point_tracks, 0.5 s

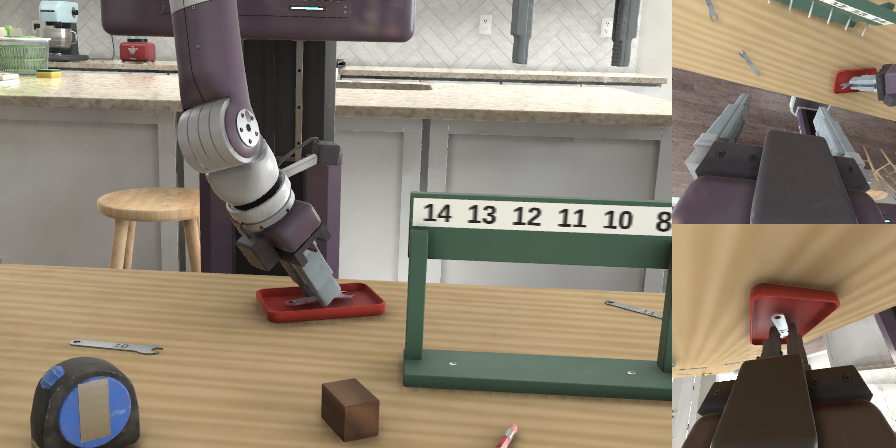R -18 72 909, 43 71 56, -65 -19 74, 13. L 245 -178 840, -2 97 23, -100 -3 0, 94. Camera 1102, 2 -97 -23
0: (268.5, 210.5, 0.842)
1: (328.5, 290.4, 0.897)
2: (310.1, 283.2, 0.921)
10: (580.7, -68.8, 0.812)
11: (515.2, 51.1, 0.840)
12: (624.3, 53.9, 0.839)

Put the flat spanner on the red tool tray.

0: (265.5, 163.4, 0.837)
1: (343.3, 253.0, 0.869)
2: (291.1, 236.1, 0.938)
10: (580.6, -68.8, 0.812)
11: (515.3, 51.2, 0.839)
12: (624.4, 53.9, 0.839)
